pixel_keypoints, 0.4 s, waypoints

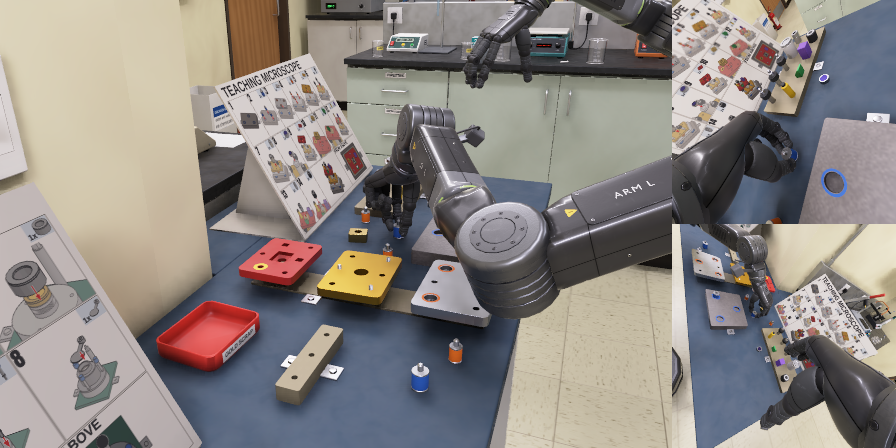R 328 -284 1160, 2 92 40, -92 17 -34, 96, tips 15 -12 123, 21 106 124, 4 106 125, -13 107 122, -28 104 102. L 110 1 1037, 3 92 39, 38 35 -85, 14, tips 16 -32 125, 24 -62 125, 6 -60 126, -10 -40 66, -21 -39 59. Base. Camera 439, -2 -92 -40

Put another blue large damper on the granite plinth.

R671186499689279500640287500t500500500r500500500l500500500 L575377478577482485571475474t500491497i500501499m500504498r500500497l501500497 B500499500
